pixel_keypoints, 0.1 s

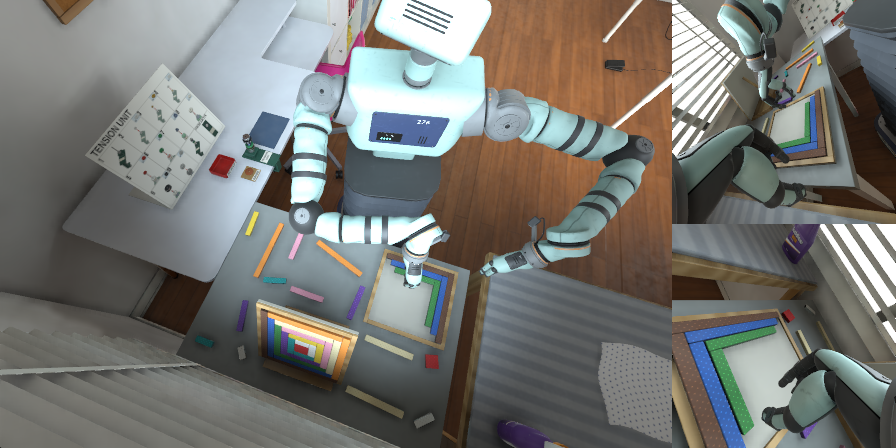R 207 148 872, -5 20 98, -3 98 -21, 19, tips 13 18 104, 13 61 106, 5 36 62. L 425 127 828, 0 41 91, 95 -29 13, 19, tips 12 -17 105, 13 -61 106, 5 -37 62. Base. Camera 940, 0 -41 -91

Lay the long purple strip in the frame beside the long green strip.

R577574490559574488562589488t500500500i499500500m500500500 L675547500659563501645572499t500500500i500500500m500500500 B500500500
